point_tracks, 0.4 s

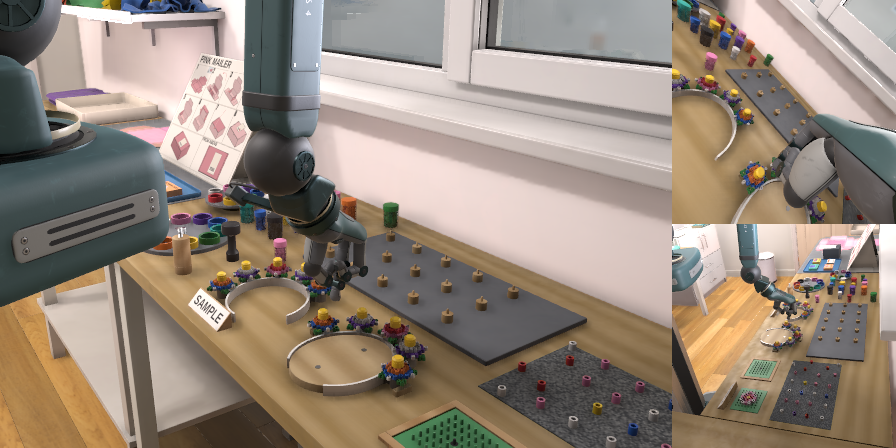R 0 91 905, -3 93 37, 69 -25 68, 0, tips 22 44 81, 17 48 125, 6 44 75. Camera 1207, -1 -94 -34
0: (337.7, 206.6, 0.861)
1: (329.7, 294.5, 0.898)
2: (340.1, 289.6, 0.912)
3: (0.022, 0.044, 0.081)
4: (0.017, 0.048, 0.125)
5: (0.006, 0.044, 0.075)

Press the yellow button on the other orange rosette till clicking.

0: (324.3, 209.0, 0.861)
1: (316.9, 296.8, 0.898)
2: (327.3, 291.8, 0.912)
3: (0.021, 0.044, 0.081)
4: (0.017, 0.046, 0.124)
